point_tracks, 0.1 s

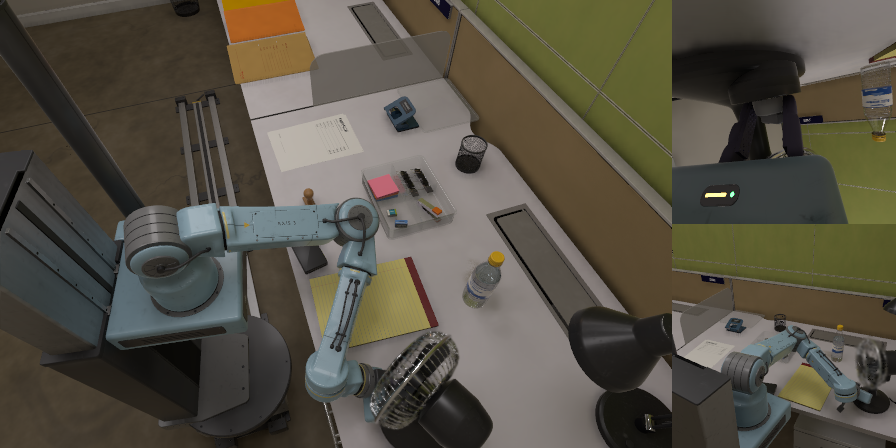R 136 364 902, 81 31 50, -4 -82 57, 31. Base. Camera 1000, -3 -58 -81
0: (353.9, 378.4, 0.842)
1: (397.0, 396.8, 0.887)
2: (394.2, 373.0, 0.917)
base: (0.000, 0.000, 0.000)

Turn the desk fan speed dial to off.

0: (354.5, 379.3, 0.840)
1: (397.6, 395.4, 0.888)
2: (395.3, 376.0, 0.912)
